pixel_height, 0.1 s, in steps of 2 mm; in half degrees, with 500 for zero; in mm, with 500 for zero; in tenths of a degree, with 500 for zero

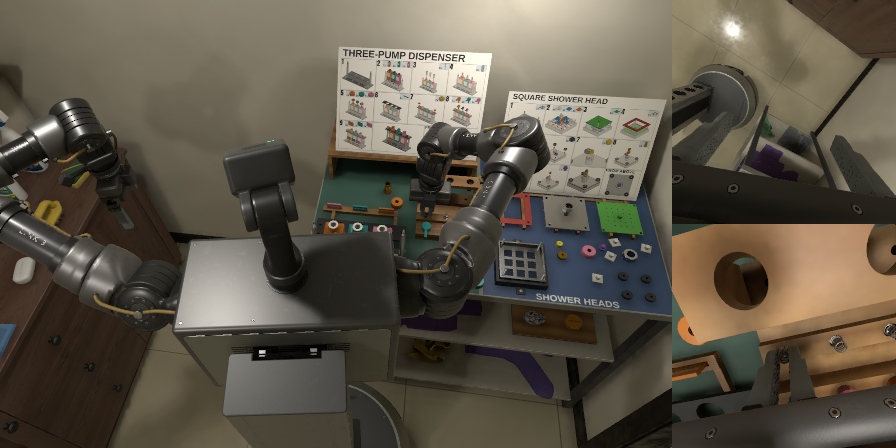R 204 1168 882, -1 100 0, 99 1 -16, 12. L -543 890 725, 0 100 0, -17 0 99, 110. Base. Camera 2057, -4 81 59, 100 6 0

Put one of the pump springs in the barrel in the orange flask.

R425210447500500500497 L129203583 B500500500
